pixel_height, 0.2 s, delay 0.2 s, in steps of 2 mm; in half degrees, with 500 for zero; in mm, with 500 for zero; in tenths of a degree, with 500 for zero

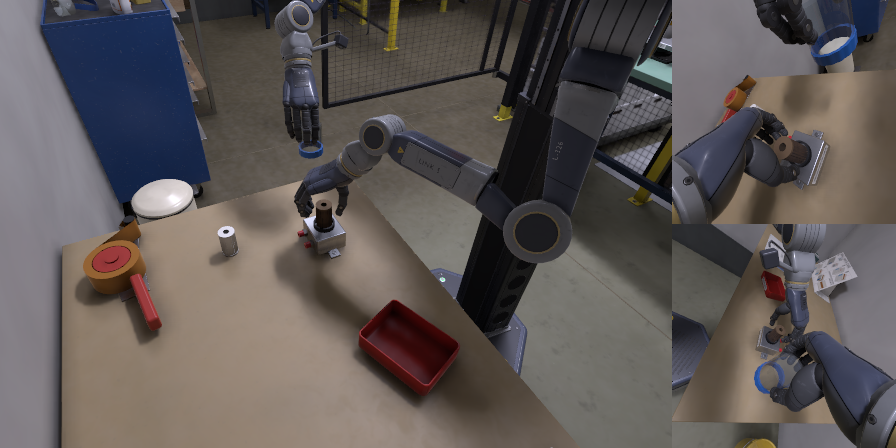R -58 498 864, 1 100 0, 15 0 -99, 48, tips 14 18 124, 21 81 126, 4 80 125, -12 73 122, -27 75 109. L -22 593 702, 0 100 0, 97 0 -23, 49, tips 15 -15 125, 21 -79 125, 4 -79 125, -12 -80 122, -28 -82 109. Base. Camera 1471, 0 67 74, 100 -1 0

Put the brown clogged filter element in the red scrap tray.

R309130487500500500485t504541485i499475495m501485497r500500500l500500500 L324208438500500500489t500491500i500510500m500509500r500508500l500510500 B500500500
